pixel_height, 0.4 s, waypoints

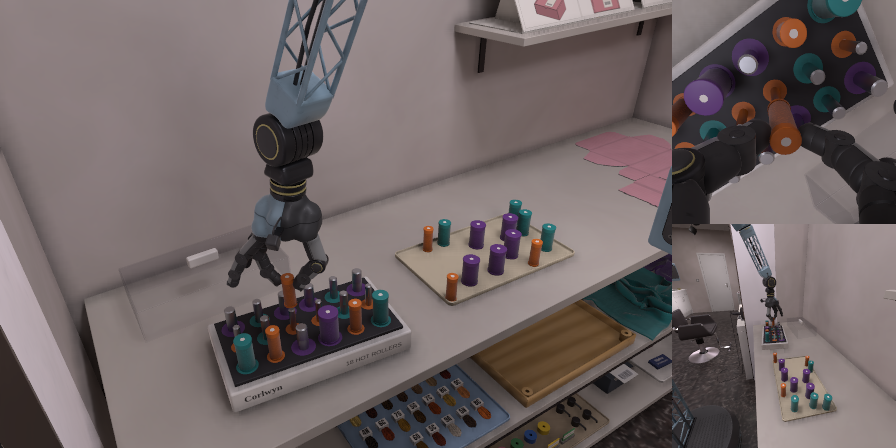R -118 567 757, -10 99 2, -97 -10 23, 19, tips 0 -22 175, 30 95 177, 0 20 177, -30 95 177. Camera 750, -3 52 86, 100 5 0

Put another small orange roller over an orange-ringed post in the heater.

R289290149500500501485t500510496i500500500m500484494r500500500
